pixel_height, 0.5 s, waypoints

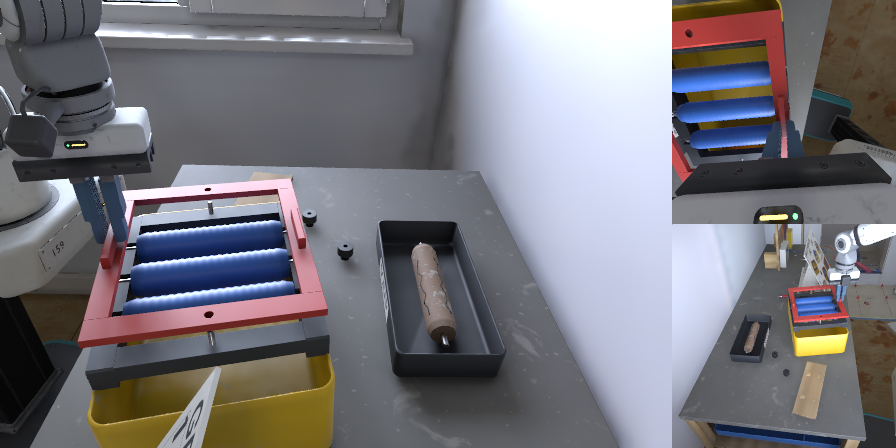R -225 295 400, -1 100 0, -98 -1 -21, 7. Camera 482, 1 58 82, 100 -3 0

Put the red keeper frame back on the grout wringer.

R114240171500501499493
